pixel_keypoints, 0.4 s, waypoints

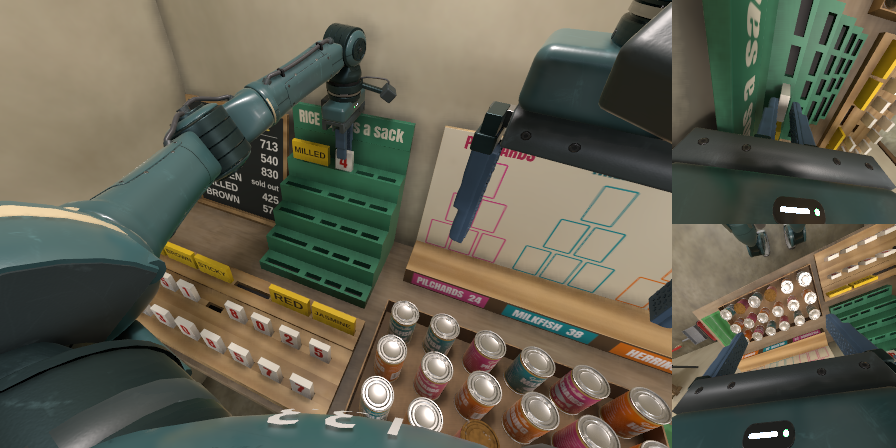R 144 22 201, 0 73 68, -83 -38 41, 110. L 19 -163 683, 2 70 71, -42 65 -63, 18. Base. Head 34 43. Camera 624, 0 -73 -68

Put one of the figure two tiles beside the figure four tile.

L507306495503394493512380499 B500500500 E500500
